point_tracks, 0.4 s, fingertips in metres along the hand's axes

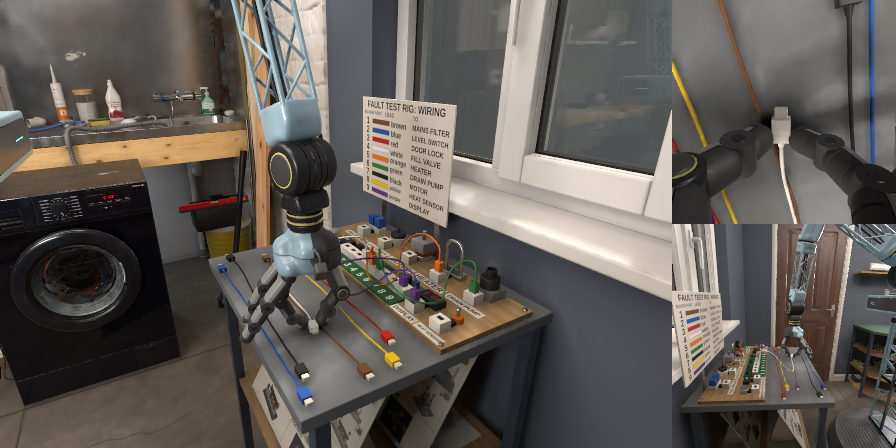R -46 168 738, 2 93 36, -97 11 -22, 12, tips 0 -21 175, 30 114 166, 0 14 178, -30 108 169. Base. Camera 447, -2 -93 -36
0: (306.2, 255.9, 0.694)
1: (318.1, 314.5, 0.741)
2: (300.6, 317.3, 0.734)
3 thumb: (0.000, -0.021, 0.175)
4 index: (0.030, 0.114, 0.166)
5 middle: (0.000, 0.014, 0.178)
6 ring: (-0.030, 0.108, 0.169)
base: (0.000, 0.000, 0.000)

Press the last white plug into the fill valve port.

0: (311.8, 223.9, 0.671)
1: (320.4, 287.0, 0.716)
2: (309.1, 288.5, 0.712)
3 thumb: (0.000, -0.017, 0.174)
4 index: (0.030, 0.111, 0.168)
5 middle: (0.000, 0.009, 0.176)
6 ring: (-0.030, 0.105, 0.170)
